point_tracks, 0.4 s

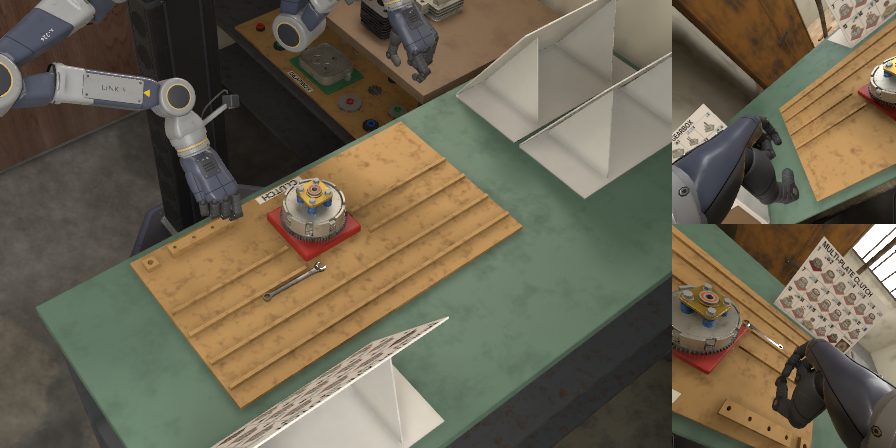R -206 -19 1571, -1 67 74, 61 60 -52, 4, tips 18 33 106, 19 59 109, 6 45 65, -10 42 58, -22 41 53. L 141 -302 1705, -3 65 76, -62 -61 50, 24, tips 16 -20 106, 16 -74 108, 6 -44 74, -10 -40 66, -22 -39 59. Base. Camera 1303, 3 -65 -76
0: (217.6, 166.1, 1.482)
1: (220.0, 208.9, 1.578)
2: (226.9, 216.4, 1.565)
3: (0.018, 0.033, 0.106)
4: (0.019, 0.059, 0.109)
5: (0.006, 0.045, 0.065)
6: (-0.010, 0.042, 0.058)
7: (-0.022, 0.041, 0.053)
10: (411.2, 23.1, 1.614)
11: (398.0, 66.9, 1.716)
12: (412.4, 78.4, 1.694)
13: (0.016, -0.020, 0.106)
14: (0.016, -0.074, 0.108)
15: (0.006, -0.044, 0.074)
16: (-0.010, -0.040, 0.066)
17: (-0.022, -0.039, 0.059)
base: (0.000, 0.000, 0.000)

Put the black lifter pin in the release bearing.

0: (258.6, 145.1, 1.479)
1: (259.0, 189.8, 1.573)
2: (265.1, 196.1, 1.563)
3: (0.018, 0.035, 0.105)
4: (0.019, 0.054, 0.106)
6: (-0.011, 0.042, 0.057)
7: (-0.021, 0.040, 0.053)
10: (411.2, 23.2, 1.614)
11: (397.9, 66.9, 1.716)
12: (412.5, 78.5, 1.694)
16: (-0.010, -0.041, 0.066)
17: (-0.021, -0.039, 0.060)
